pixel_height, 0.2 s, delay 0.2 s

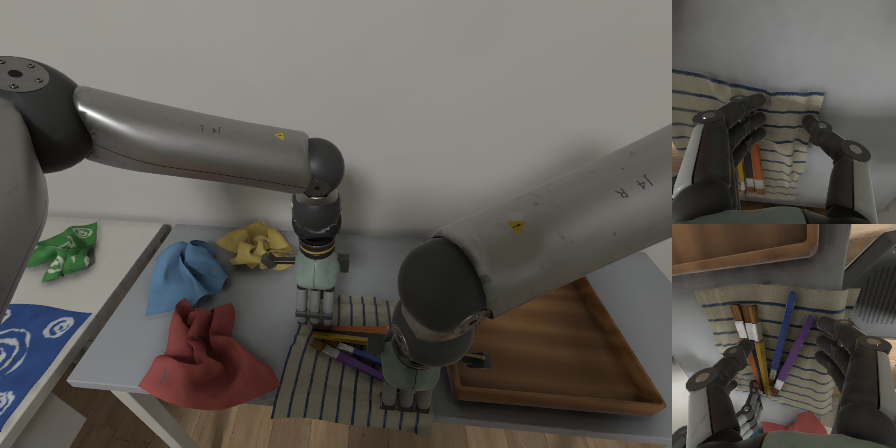R 101 508 246, 3 96 29, -9 29 -95, 74, tips 0 -47 145, 23 45 147, 0 45 146, -23 45 146. L -33 530 375, -1 100 -6, 10 6 99, 41, tips 0 30 145, 23 -29 147, 0 -29 146, -23 -29 146. Base. Camera 550, 0 65 76, 100 0 0

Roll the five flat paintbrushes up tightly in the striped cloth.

R398367032500500500501t500500500i500500500m500500500r500500500 L318304017499500500503t500503501i500499500m500500500r500500500 B500500500
